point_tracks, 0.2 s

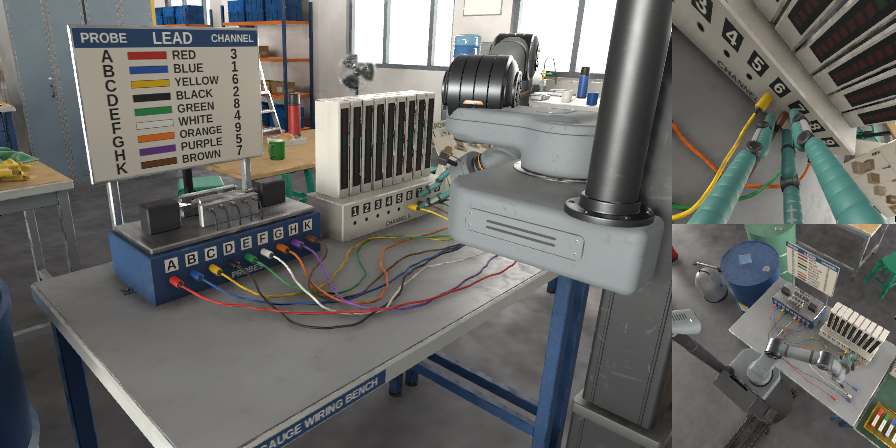R 253 -66 1458, -54 36 76, -41 -90 14, 27. Base. Camera 480, 0 -94 -33
0: (457.0, 180.7, 1.367)
1: (429.7, 206.7, 1.455)
2: (422.4, 191.6, 1.462)
base: (0.000, 0.000, 0.000)

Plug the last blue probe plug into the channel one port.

0: (458.6, 179.9, 1.363)
1: (431.5, 207.0, 1.450)
2: (423.3, 189.9, 1.458)
